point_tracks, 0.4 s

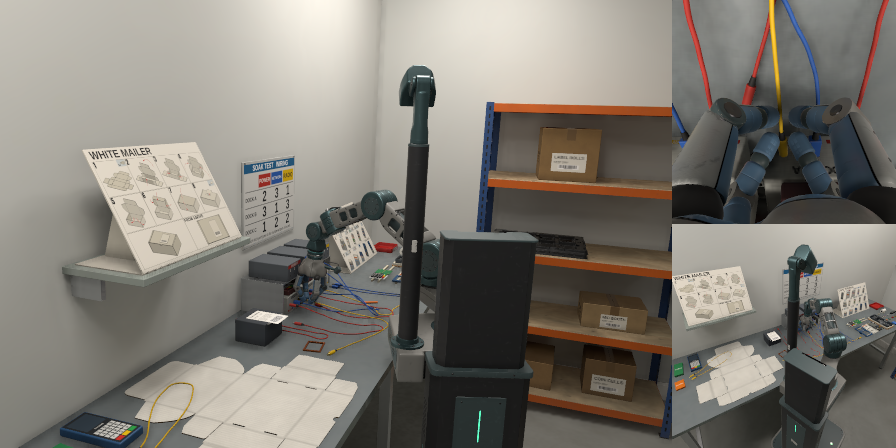R -102 276 2091, -15 96 24, -90 -3 -43, 21, tips 0 -20 158, 20 0 158, 0 20 157, -20 0 157. Base. Camera 731, 3 -98 -20
0: (312.2, 266.5, 2.062)
1: (312.8, 296.5, 2.100)
2: (302.8, 296.8, 2.082)
3: (0.000, -0.020, 0.158)
4: (0.020, 0.000, 0.158)
5: (0.000, 0.020, 0.157)
6: (-0.020, 0.000, 0.157)
base: (0.000, 0.000, 0.000)

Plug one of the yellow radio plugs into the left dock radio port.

0: (312.1, 266.5, 2.062)
1: (310.9, 296.6, 2.097)
2: (304.4, 296.8, 2.085)
3: (0.000, -0.011, 0.158)
4: (0.011, 0.000, 0.158)
5: (0.000, 0.013, 0.158)
6: (-0.013, 0.000, 0.158)
